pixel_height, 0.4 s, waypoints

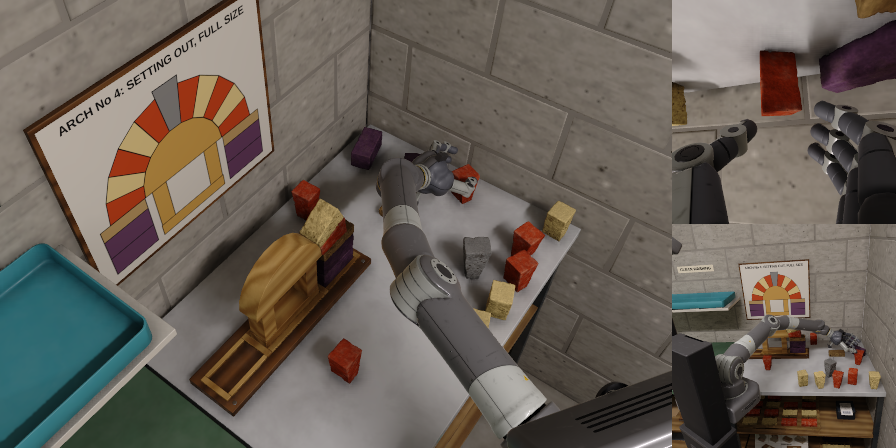R 308 1256 1216, 63 50 59, -63 -11 77, 67, tips 0 -46 175, 30 44 178, 0 44 178, -30 44 178. Base. Camera 1376, 0 77 64, 100 1 0

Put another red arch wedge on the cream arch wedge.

R462180064501499500495t500504500i500496500m500496500r500496500 B500500500
